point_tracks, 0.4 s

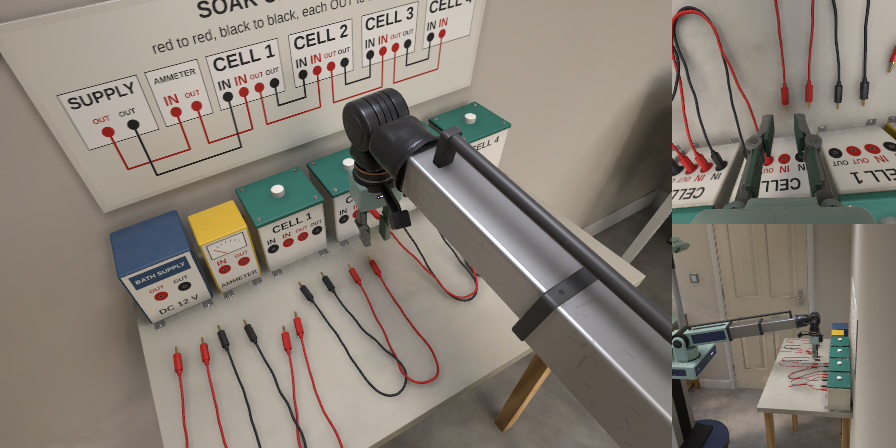R 68 16 724, 6 69 72, -93 29 -20, 25. Base. Camera 629, -6 -70 -72
0: (374.2, 179.6, 0.637)
1: (385.4, 228.3, 0.728)
2: (362.1, 235.9, 0.719)
base: (0.000, 0.000, 0.000)

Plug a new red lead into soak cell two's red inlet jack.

0: (374.4, 192.4, 0.650)
1: (385.3, 238.8, 0.741)
2: (362.4, 246.4, 0.732)
